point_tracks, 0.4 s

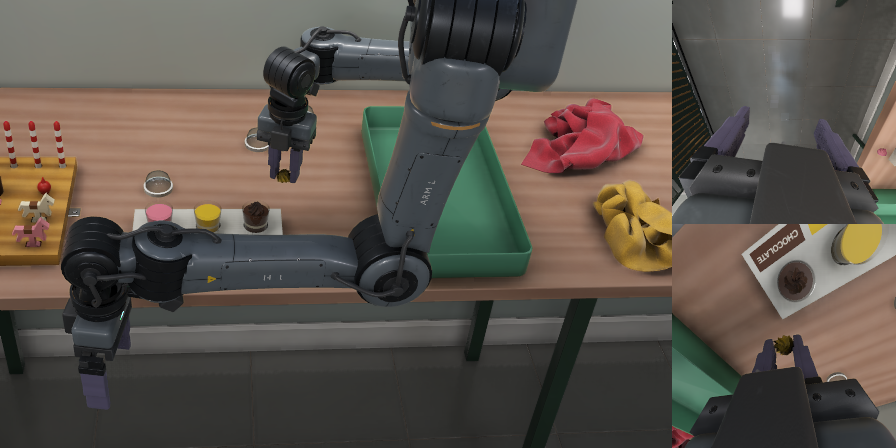R -93 -95 1696, -7 76 64, -96 -22 15, 27. L -302 194 1245, -7 76 64, 8 -64 76, 94. Base. Camera 1132, 7 -76 -64
0: (286.5, 115.3, 1.618)
1: (296.3, 173.3, 1.692)
2: (271.5, 167.8, 1.699)
10: (100.0, 304.9, 1.167)
11: (119.4, 337.0, 1.288)
12: (96.2, 401.9, 1.201)
base: (0.000, 0.000, 0.000)

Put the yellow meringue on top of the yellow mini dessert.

0: (234.1, 119.1, 1.566)
1: (246.5, 178.7, 1.640)
2: (221.4, 173.1, 1.647)
10: (99.9, 304.9, 1.167)
11: (119.3, 337.0, 1.288)
12: (96.2, 402.0, 1.201)
